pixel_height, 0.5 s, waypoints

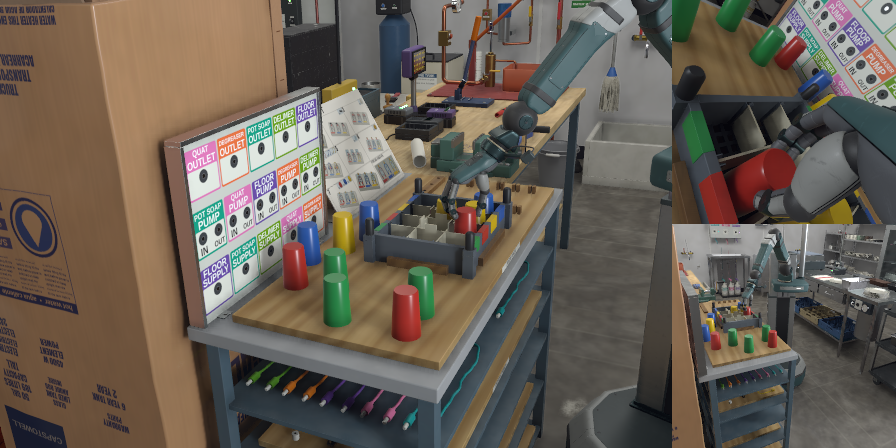R 265 569 1463, -5 100 -1, -99 -5 -12, 39, tips 15 18 124, 25 72 125, 7 73 126. Base. Camera 689, -2 37 93, 100 5 0

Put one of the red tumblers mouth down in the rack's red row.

R464215111500501500486t500506499i499498499m500497499 B500500500
